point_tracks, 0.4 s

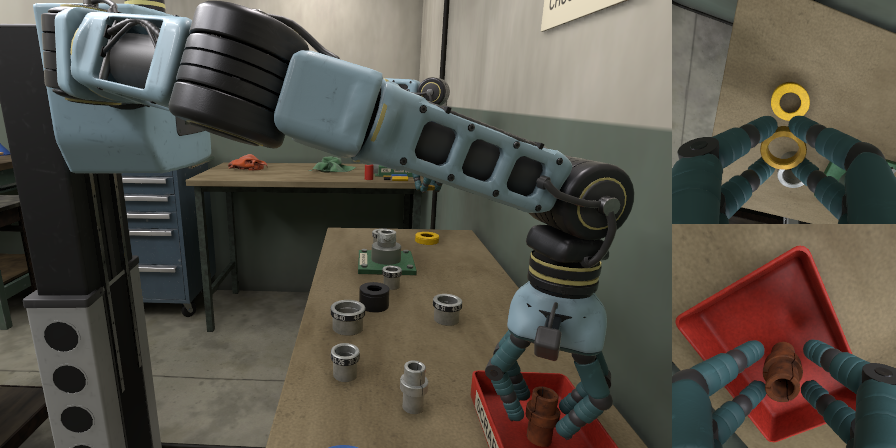R 213 187 456, 0 96 27, -86 -14 49, 29, tips 18 -22 131, 19 22 131, -19 22 131, -19 -22 131. L 228 -95 1093, 0 96 28, 24 27 -93, 8, tips 19 11 130, 19 -13 130, -19 -15 130, -19 14 130. Base. Camera 351, 0 -96 -27
0: (557.9, 297.7, 0.423)
1: (568.2, 412.8, 0.444)
2: (516.6, 396.6, 0.468)
3: (0.018, -0.022, 0.131)
4: (0.019, 0.022, 0.131)
5: (-0.019, 0.022, 0.131)
6: (-0.019, -0.022, 0.131)
10: (430.1, 135.3, 1.060)
11: (429.8, 185.8, 1.081)
12: (424.9, 183.7, 1.106)
13: (0.019, 0.011, 0.130)
14: (0.019, -0.013, 0.130)
15: (-0.019, -0.015, 0.130)
16: (-0.019, 0.014, 0.130)
base: (0.000, 0.000, 0.000)

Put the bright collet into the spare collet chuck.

0: (559.3, 260.2, 0.414)
1: (568.9, 378.2, 0.437)
2: (517.1, 365.8, 0.457)
4: (0.019, 0.023, 0.131)
5: (-0.019, 0.023, 0.131)
10: (430.2, 135.3, 1.060)
11: (429.2, 185.4, 1.084)
12: (425.6, 183.9, 1.102)
13: (0.017, 0.003, 0.127)
14: (0.022, -0.001, 0.126)
15: (-0.016, 0.001, 0.123)
16: (-0.016, -0.001, 0.123)
